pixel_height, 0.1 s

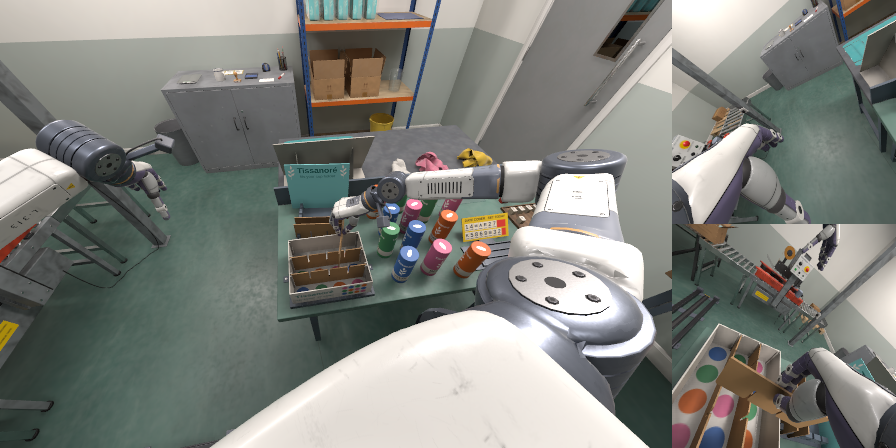R 18 548 441, -12 99 2, -98 -12 14, 0, tips 15 39 124, 24 52 126, 6 53 125, -10 43 56, -22 42 51. L -433 387 408, 0 100 0, 53 0 -85, 96, tips 15 12 123, 21 -106 124, 4 -106 125, -13 -107 122, -28 -104 102. Base. Camera 736, 0 76 65, 100 0 0

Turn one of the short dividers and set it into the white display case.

R344235189499478500500t501510496i498494498m500496498r500500500l501499501 B500500500
